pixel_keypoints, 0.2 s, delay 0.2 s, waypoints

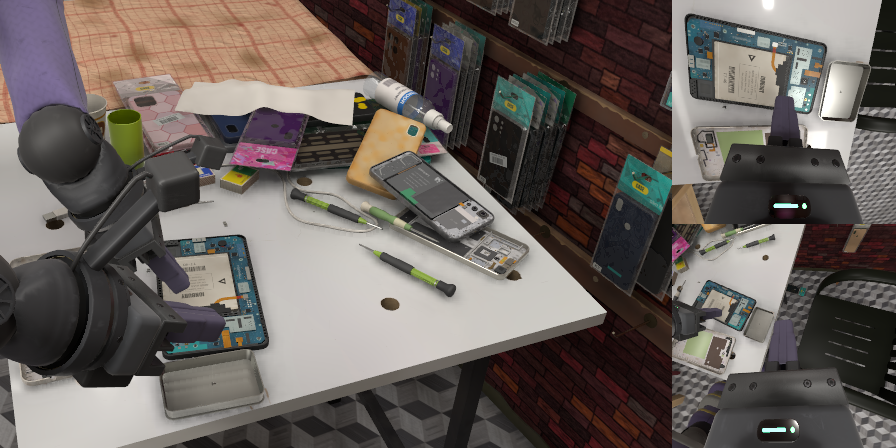R -91 68 528, 55 16 82, 69 47 -56, 0. L -156 52 750, 40 66 63, 28 57 -77, 0. Camera 551, 7 -81 -59

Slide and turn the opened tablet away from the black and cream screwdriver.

R260613636367615620385633624 L221405601313511587312495585
